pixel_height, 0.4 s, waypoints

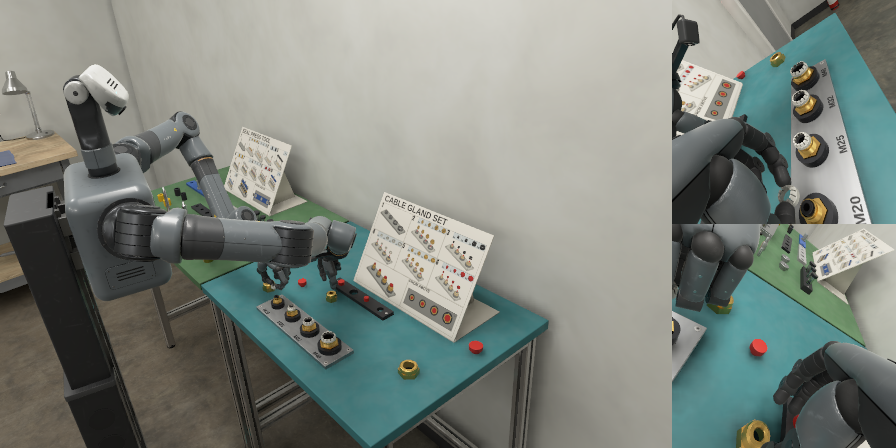R -99 888 1386, 1 100 0, -36 0 93, 37, tips 17 20 124, 26 73 125, 6 73 125, -13 40 67. L -257 880 1360, 0 100 0, -87 0 50, 5, tips 17 -29 108, 25 -59 109, 6 -44 70, -13 -41 62. Base. Camera 959, -4 45 89, 100 9 0

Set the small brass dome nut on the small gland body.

R330289036500501500499t500500500i500500500m500501500r500500500 L277292055497500498495t501497499i500503499m500500500r500500501 B500500500
